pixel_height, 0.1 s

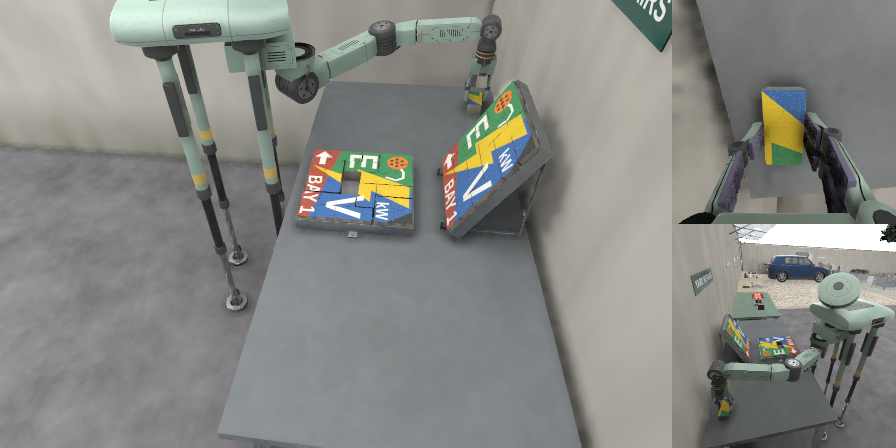R 510 806 1485, 0 100 0, -97 0 25, 51. Base. Camera 858, -1 71 71, 100 2 0

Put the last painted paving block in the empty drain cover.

R475094055500500500492 B500500500
